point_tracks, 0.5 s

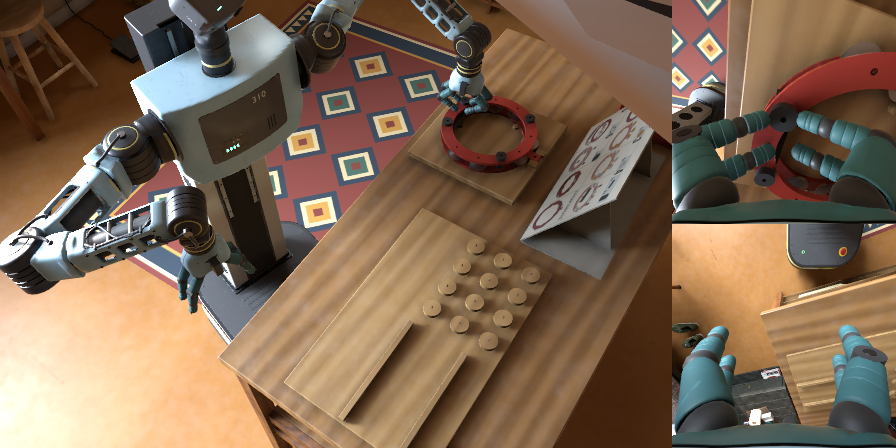R -229 110 1217, 7 58 81, 78 -54 32, 112, tips 19 -66 131, 19 66 131, -19 66 131, -19 -66 131. L 333 -299 1658, 6 58 81, 93 27 -26, 22, tips 19 18 109, 19 -20 109, -19 -16 108, -19 16 108. Base. Camera 1248, -7 -58 -81
0: (200.9, 245.8, 1.120)
1: (186.7, 300.0, 1.196)
2: (244.4, 261.1, 1.238)
3: (0.019, -0.066, 0.131)
4: (0.019, 0.066, 0.131)
5: (-0.019, 0.066, 0.131)
6: (-0.019, -0.066, 0.131)
10: (466.9, 73.4, 1.560)
11: (469.9, 110.4, 1.653)
12: (454.3, 106.9, 1.664)
13: (0.019, 0.018, 0.109)
14: (0.019, -0.020, 0.109)
15: (-0.019, -0.016, 0.108)
16: (-0.019, 0.016, 0.108)
base: (0.000, 0.000, 0.000)

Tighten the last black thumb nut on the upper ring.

0: (200.9, 245.6, 1.120)
1: (186.9, 299.9, 1.197)
2: (244.5, 261.0, 1.238)
10: (466.3, 73.2, 1.561)
11: (470.0, 110.7, 1.652)
12: (453.0, 105.9, 1.666)
13: (0.019, 0.022, 0.109)
14: (0.019, -0.023, 0.109)
15: (-0.019, -0.020, 0.108)
16: (-0.019, 0.020, 0.108)
